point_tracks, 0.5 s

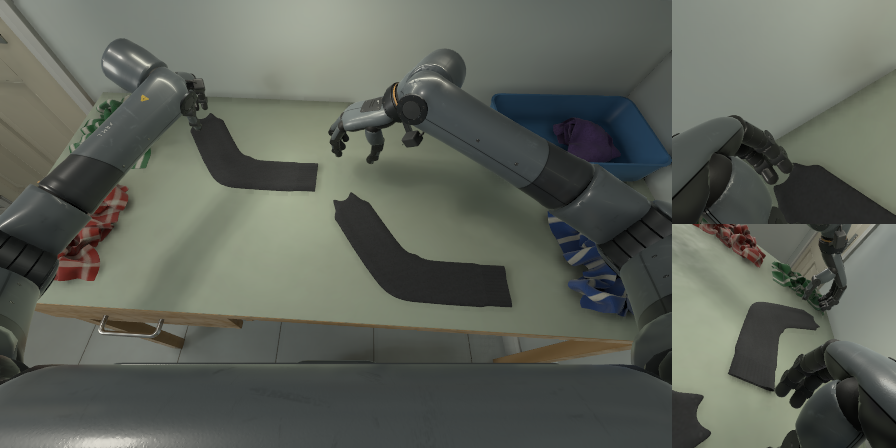R 41 -149 638, -4 46 89, -93 -34 13, 50, tips 17 14 124, 27 80 125, 6 80 124, -16 80 121. L -326 -259 721, 0 46 89, 12 88 -46, 49, tips 17 -14 123, 27 -80 125, 6 -80 124, -16 -80 121. Base. Head 0 60. Camera 1370, 0 -50 -87
0: (361.1, 105.9, 0.531)
1: (370.3, 157.0, 0.633)
2: (338.8, 146.8, 0.642)
3: (0.017, 0.014, 0.124)
4: (0.027, 0.080, 0.125)
5: (0.006, 0.080, 0.124)
6: (-0.016, 0.080, 0.121)
10: (173.4, 67.2, 0.615)
11: (196.2, 124.2, 0.706)
12: (198.7, 103.2, 0.737)
13: (0.017, -0.014, 0.123)
14: (0.027, -0.080, 0.125)
15: (0.006, -0.080, 0.124)
16: (-0.016, -0.080, 0.121)
base: (0.000, 0.000, 0.000)
head: (0.000, 1.051)

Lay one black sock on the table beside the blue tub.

0: (313.7, 115.4, 0.553)
1: (333.4, 161.4, 0.655)
2: (301.1, 158.2, 0.660)
4: (0.026, 0.081, 0.125)
5: (0.006, 0.080, 0.125)
6: (-0.015, 0.080, 0.121)
10: (174.8, 68.5, 0.635)
11: (198.9, 124.1, 0.724)
12: (195.7, 105.1, 0.756)
14: (0.026, -0.079, 0.125)
16: (-0.015, -0.080, 0.121)
head: (0.000, 1.050)
